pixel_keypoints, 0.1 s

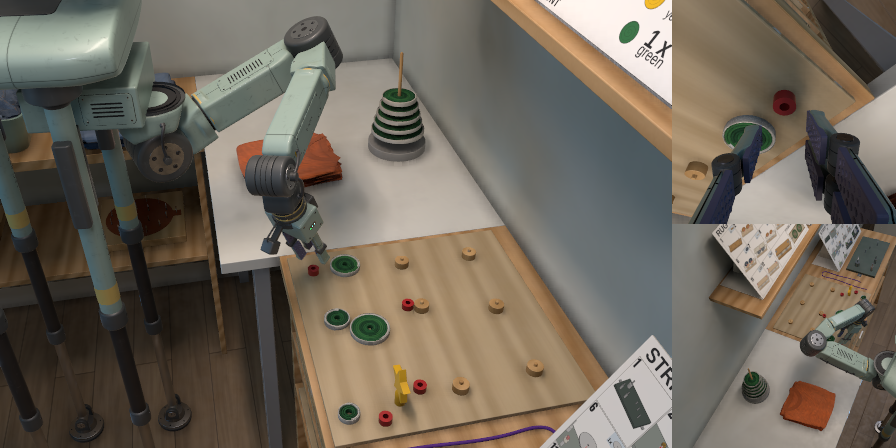R -44 53 1369, 25 53 81, -79 -36 49, 36. Base. Camera 1728, 0 -80 -60

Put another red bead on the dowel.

R458491502488550502465533502 B500500500
